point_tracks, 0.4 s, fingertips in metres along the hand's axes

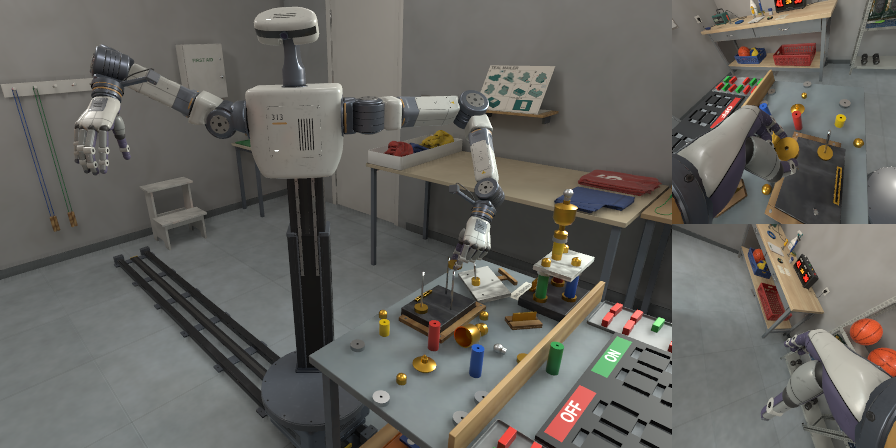R -493 -140 960, 3 92 38, -2 39 -92, 96, tips 15 -12 123, 21 106 124, 4 106 125, -13 107 122, -28 104 102. L 341 108 1227, -37 83 41, 14 -38 91, 21, tips 15 -21 124, 15 -71 125, 6 -44 65, -10 -43 57, -21 -41 52. Base. Camera 775, -3 -92 -38
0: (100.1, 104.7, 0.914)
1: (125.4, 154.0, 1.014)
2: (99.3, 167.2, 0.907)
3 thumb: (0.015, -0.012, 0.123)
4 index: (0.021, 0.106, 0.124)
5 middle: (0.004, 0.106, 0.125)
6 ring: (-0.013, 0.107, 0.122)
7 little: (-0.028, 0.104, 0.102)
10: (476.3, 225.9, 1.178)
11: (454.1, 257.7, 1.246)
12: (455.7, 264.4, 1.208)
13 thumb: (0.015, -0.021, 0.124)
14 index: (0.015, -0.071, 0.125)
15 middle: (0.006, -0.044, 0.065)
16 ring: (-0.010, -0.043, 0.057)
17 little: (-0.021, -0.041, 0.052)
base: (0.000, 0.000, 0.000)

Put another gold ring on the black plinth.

0: (99.9, 104.8, 0.914)
1: (125.2, 154.0, 1.014)
2: (99.2, 167.2, 0.907)
10: (475.1, 233.5, 1.187)
11: (453.3, 266.0, 1.247)
12: (454.3, 270.3, 1.223)
13 thumb: (0.015, -0.028, 0.123)
14 index: (0.016, -0.064, 0.124)
17 little: (-0.021, -0.042, 0.051)
